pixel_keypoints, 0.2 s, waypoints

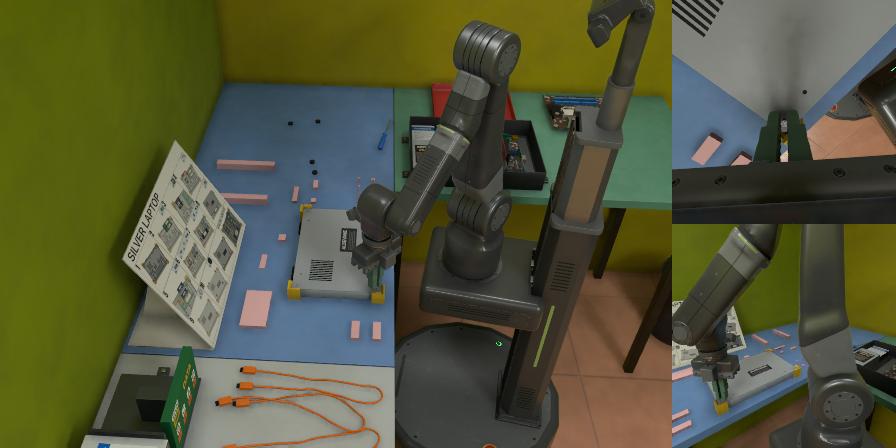R 89 132 1553, -1 76 65, 75 -42 51, 6. Base. Camera 1151, 0 -76 -65

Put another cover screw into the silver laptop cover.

R539528500532591499543581501 B500500500
